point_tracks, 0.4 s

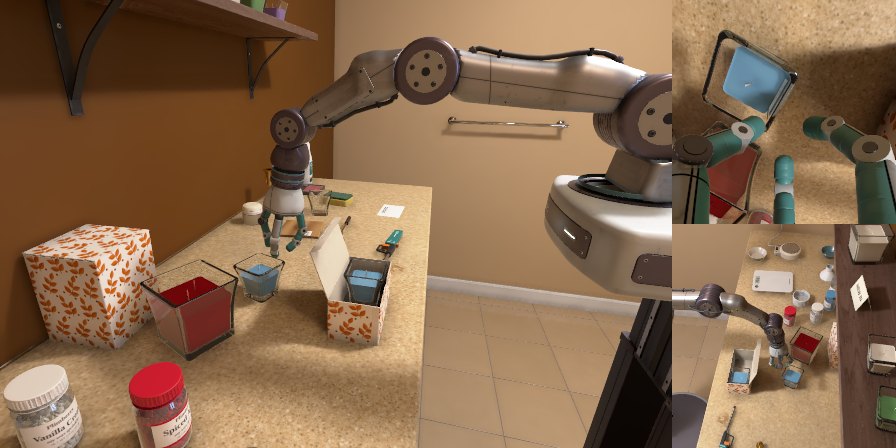R -111 43 722, -18 90 40, 81 37 -47, 32, tips 0 -23 124, 19 11 123, -19 11 123. Camera 425, 1 -93 -36
0: (285.1, 186.7, 0.675)
1: (267.7, 239.9, 0.734)
2: (287.3, 250.4, 0.710)
3: (0.000, -0.023, 0.124)
4: (0.019, 0.011, 0.123)
5: (-0.019, 0.011, 0.123)

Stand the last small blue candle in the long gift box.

0: (285.0, 195.1, 0.681)
1: (266.5, 246.9, 0.740)
2: (286.5, 257.5, 0.718)
4: (0.020, 0.011, 0.123)
5: (-0.019, 0.011, 0.124)
